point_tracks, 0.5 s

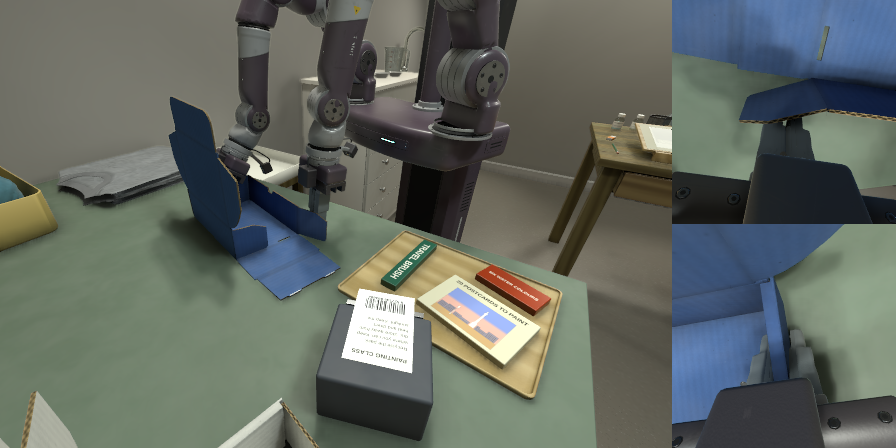R -299 -54 763, -46 88 9, -65 -41 64, 13. L -39 -17 671, -11 86 49, -64 -44 63, 4. Base. Camera 379, 2 -86 -52
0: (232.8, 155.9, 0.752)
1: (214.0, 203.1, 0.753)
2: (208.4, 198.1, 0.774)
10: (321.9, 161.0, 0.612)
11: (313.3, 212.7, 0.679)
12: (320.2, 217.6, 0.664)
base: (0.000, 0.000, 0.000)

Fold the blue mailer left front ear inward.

0: (234.6, 160.3, 0.760)
1: (214.6, 206.2, 0.762)
2: (210.2, 202.1, 0.779)
10: (297.8, 174.1, 0.570)
11: (291.4, 228.0, 0.637)
12: (299.0, 234.1, 0.619)
